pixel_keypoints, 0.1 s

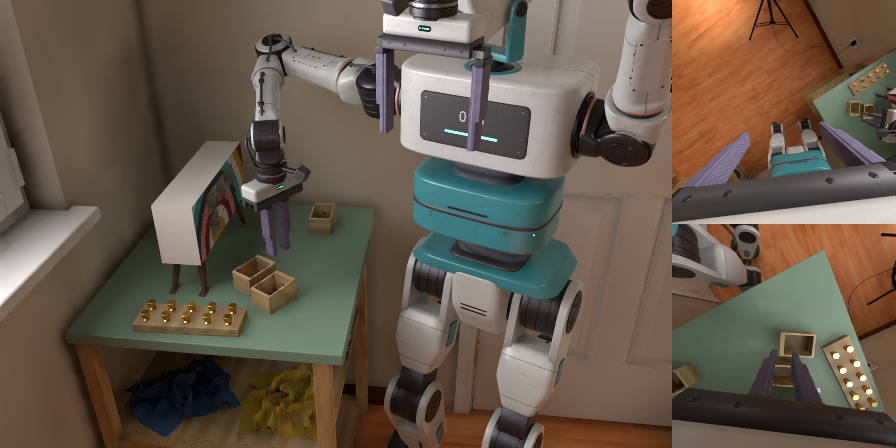R -126 49 1428, 4 87 49, -69 38 -62, 26. L 134 -133 942, 3 87 50, -83 -25 50, 128. Base. Camera 1630, -4 -87 -49

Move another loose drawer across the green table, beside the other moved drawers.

R422430490438501485419510492 L594237500 B500500500
